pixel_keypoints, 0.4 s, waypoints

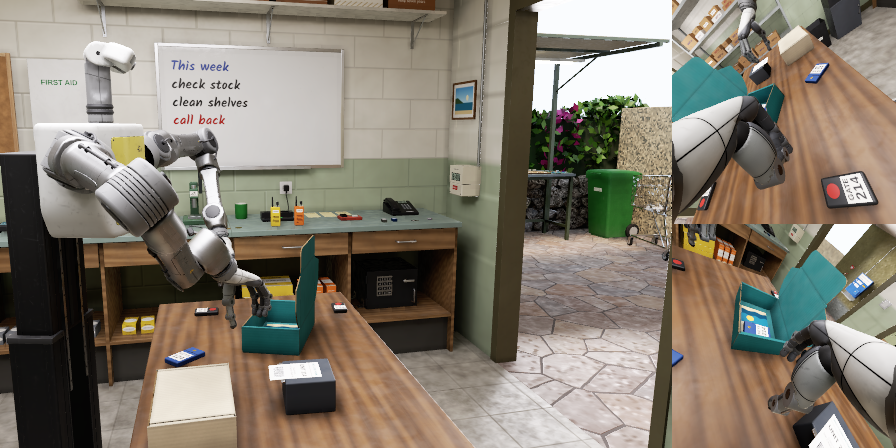R -227 230 1377, 4 97 24, 61 -21 76, 66, tips 12 9 134, 25 92 135, 7 92 135, -12 92 131. L -372 191 1789, 2 99 14, -43 -12 89, 0, tips 22 -48 87, 19 -51 134, 6 -47 80, -11 -43 72. Base. Camera 619, 0 -98 -17

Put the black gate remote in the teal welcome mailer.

R405568500t500500500i500500500m500499500r500499500 L366536520368588522368590522t500500500i500498501r500501501 B500500500
